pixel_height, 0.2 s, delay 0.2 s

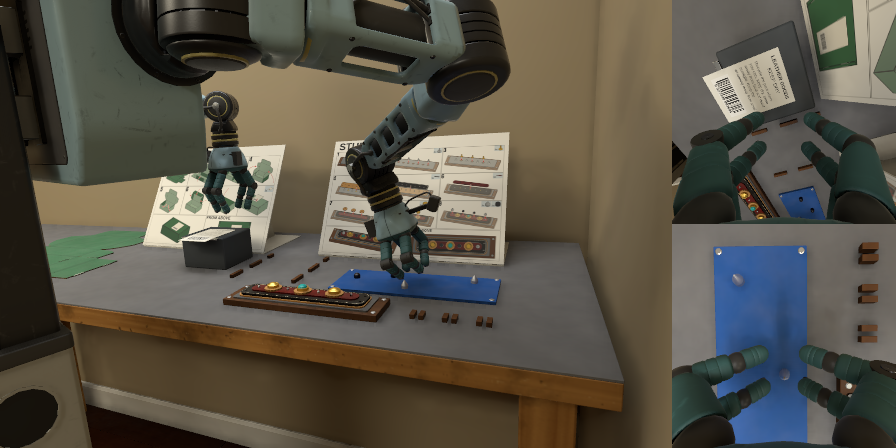R 126 263 770, 31 94 -14, -40 0 -92, 26, tips 19 -21 109, 19 21 109, -19 21 110, -19 -21 109. L -251 153 1034, 0 100 0, 69 0 73, 40, tips 19 28 131, 19 -28 131, -19 -28 131, -19 28 131. Base. Camera 293, -1 20 98, 100 6 0

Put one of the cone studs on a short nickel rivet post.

R416284013500500500499t500500500i500500500m500500500r500500500 L231204140500500500501t500500500i500500500m500500500r500500500 B500500500
